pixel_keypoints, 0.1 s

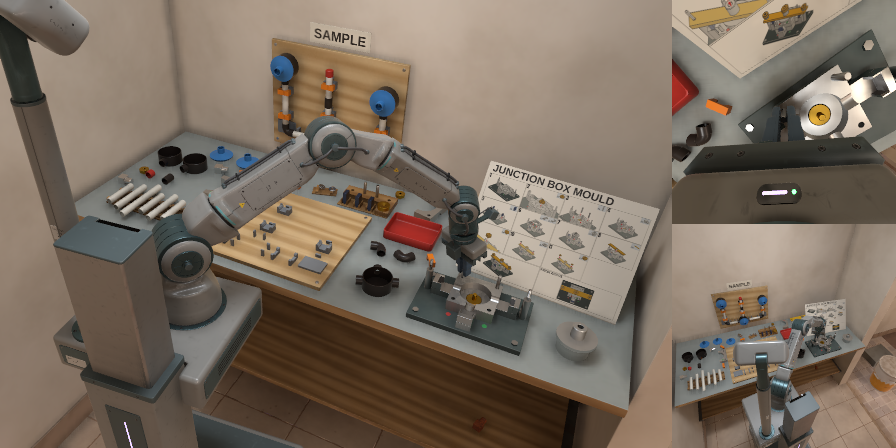R 328 116 1482, 16 72 68, 57 50 -66, 9. Base. Camera 1868, 4 -81 -58

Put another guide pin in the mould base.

R626520503623565500628571504
